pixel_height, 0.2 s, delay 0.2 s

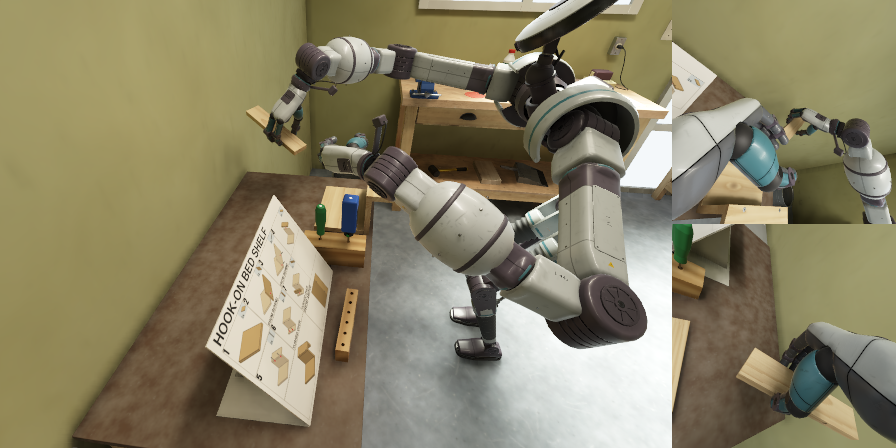R -168 471 1070, -15 93 33, -70 13 -70, 48, tips 21 21 153, 30 89 154, 6 90 155. L 29 368 808, 15 10 98, 94 -31 -11, 45, tips 21 -25 153, 29 -90 155, 6 -91 154. Base. Camera 727, 1 62 78, 100 -1 0

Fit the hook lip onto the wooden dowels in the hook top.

R293120304512469505485t505549485i499468490m500484495 L332129373496505489501t500501500i500500500m500500500 B500500500
